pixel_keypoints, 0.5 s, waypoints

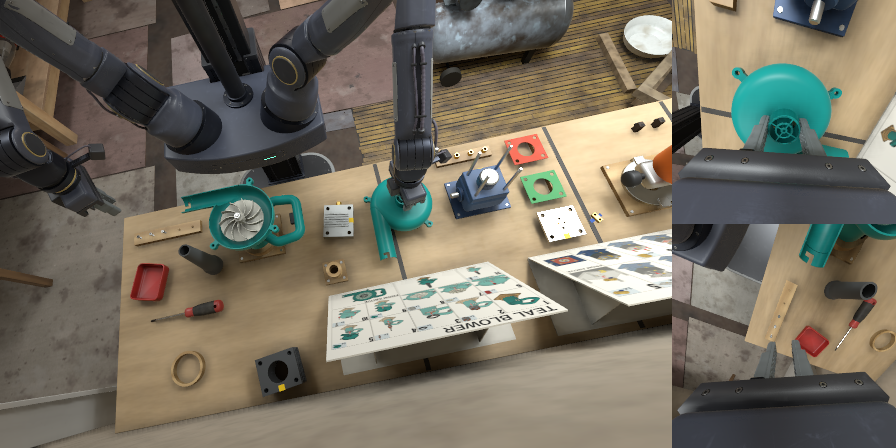R -510 -42 763, 10 34 93, 61 72 -33, 22. L 176 -66 876, 10 34 94, 32 88 -35, 41. Base. Camera 888, -10 -34 -93

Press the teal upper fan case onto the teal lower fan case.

R231435500272462500279481500 L557395361555452381553422378 B500500500
